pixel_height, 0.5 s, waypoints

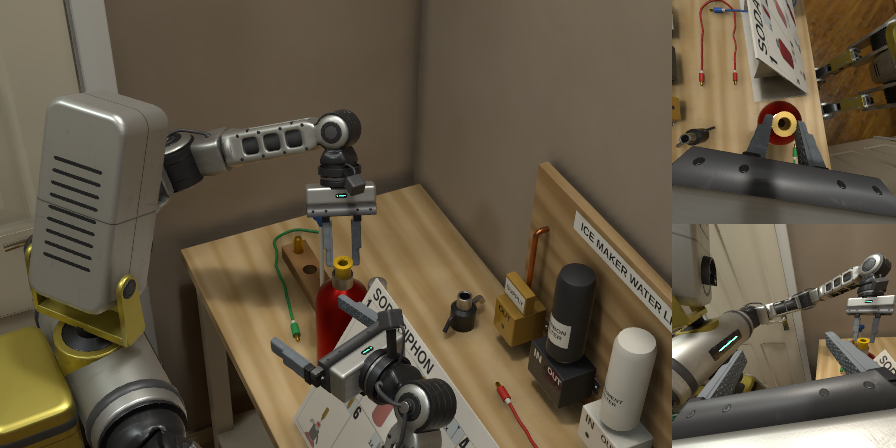R -37 1067 1073, -67 7 74, 74 0 68, 110. L 3 1203 1365, 3 88 -48, -100 0 -6, 31. Base. Camera 1450, 0 64 77, 100 1 0

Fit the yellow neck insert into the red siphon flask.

R312325383 L342265230500500500495
